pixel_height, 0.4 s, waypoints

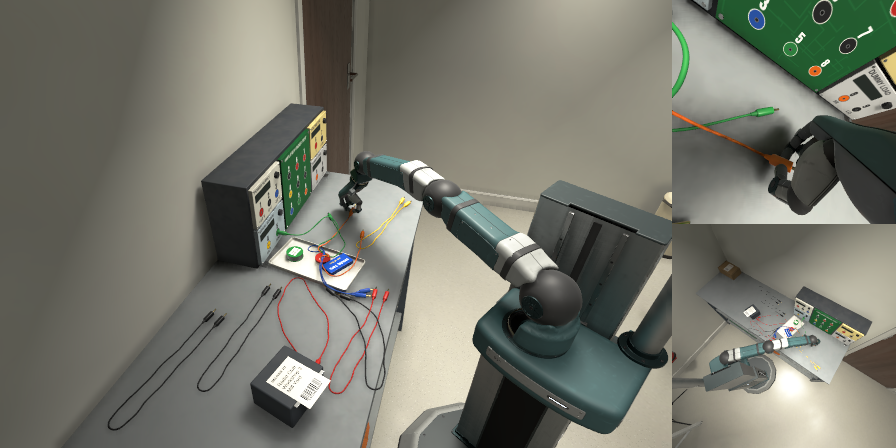R 64 843 1252, 26 96 -8, -68 24 69, 2, tips 18 34 106, 19 57 108, 7 45 62. Base. Camera 857, 0 58 81, 100 0 0

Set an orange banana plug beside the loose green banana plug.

R352213006501500500498t500504499i501495497m500500501 B500500500
